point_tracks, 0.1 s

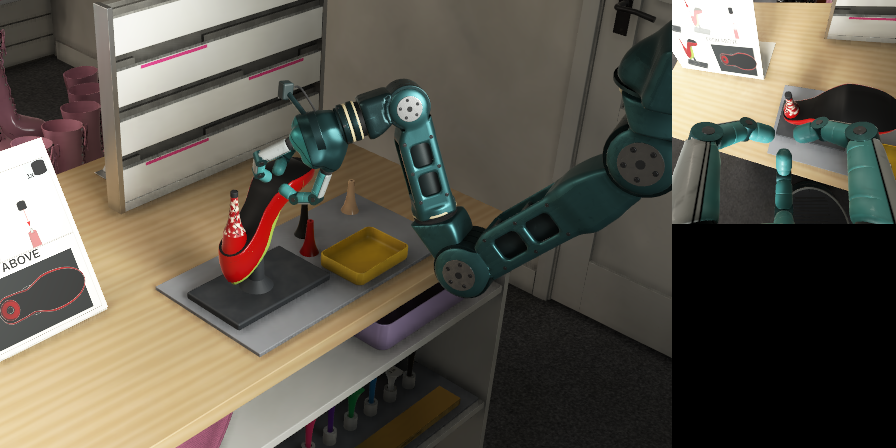R -97 -65 1634, -64 52 56, 71 13 69, 25, tips 0 -20 137, 18 10 137, -18 10 137. Base. Camera 1955, 5 -86 -52
0: (321.4, 136.9, 1.566)
1: (260.8, 178.5, 1.618)
2: (282.6, 183.0, 1.649)
3: (0.000, -0.020, 0.137)
4: (0.018, 0.010, 0.137)
5: (-0.018, 0.010, 0.137)
base: (0.000, 0.000, 0.000)

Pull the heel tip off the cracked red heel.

0: (307.6, 130.7, 1.571)
1: (253.2, 178.5, 1.626)
2: (276.1, 181.8, 1.655)
3: (0.000, -0.021, 0.136)
